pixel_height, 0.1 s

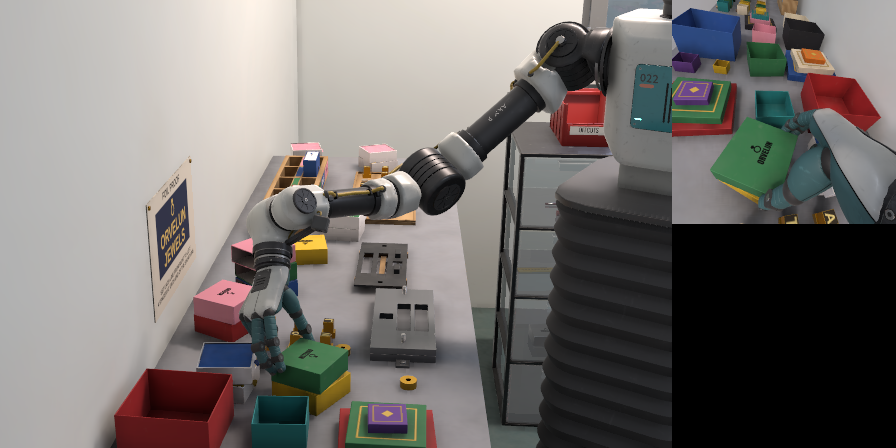R -70 668 1265, 38 90 -20, -48 0 -88, 86, tips 15 -4 125, 23 97 125, 6 97 126, -10 40 60, -21 39 55. Base. Camera 738, 0 34 94, 100 0 0

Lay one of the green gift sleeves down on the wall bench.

R291343083500500500485t501514502i499491501m500494500r500501498l500500499 B500500500
